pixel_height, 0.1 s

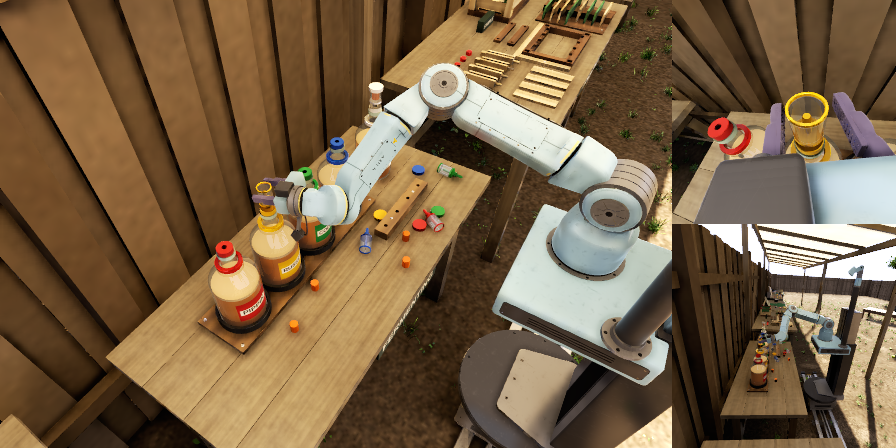R -196 726 752, -93 17 33, 33 0 94, 49. Base. Camera 1050, -2 74 67, 100 3 0

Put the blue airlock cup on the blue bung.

R258197324500500500500 B500500500
